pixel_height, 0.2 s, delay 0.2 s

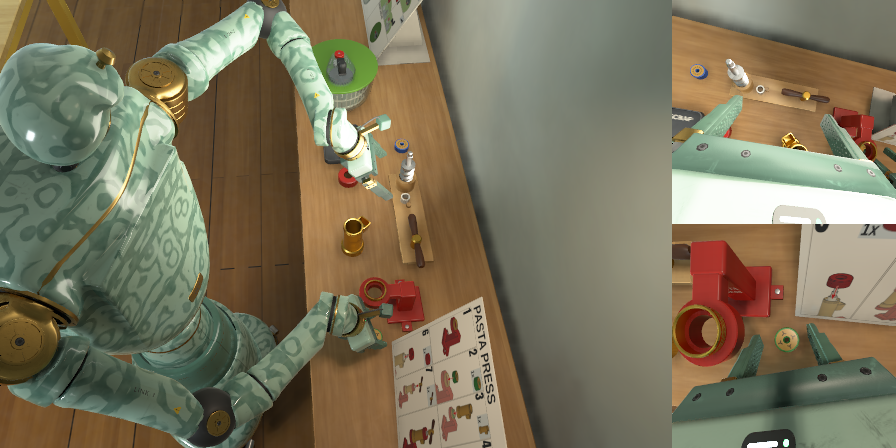R 82 1136 410, 46 87 16, 32 0 -95, 62. L 104 973 726, 57 82 5, 7 1 -100, 110. Camera 1198, -1 85 52, 100 1 0

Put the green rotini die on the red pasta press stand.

R375329061500500501500 L383173226
